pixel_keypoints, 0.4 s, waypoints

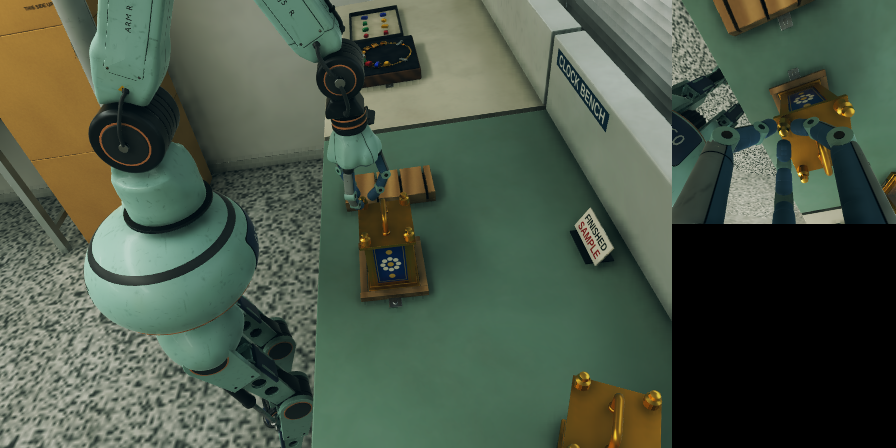R 48 -52 942, 16 74 66, 63 43 -64, 20, tips 0 -18 147, 15 9 146, -16 9 147. Base. Camera 755, -17 -73 -66

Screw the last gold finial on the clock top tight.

R516376500513460489537454512t500500500i500500500m501499499 B500500500
